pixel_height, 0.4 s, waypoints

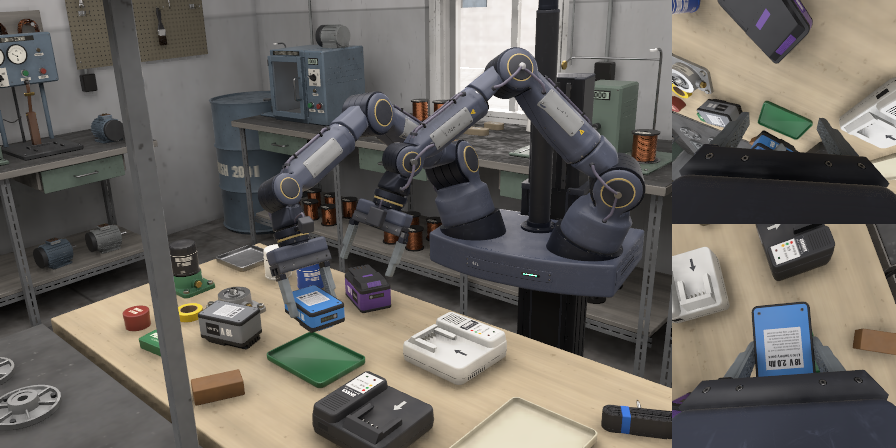R -76 556 1141, 24 89 -38, -85 0 -52, 75. L 35 529 1278, -38 89 -24, 83 21 -51, 98. Base. Camera 676, -2 33 94, 100 6 0

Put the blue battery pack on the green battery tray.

R313340044500500500490 L366261146 B500500500
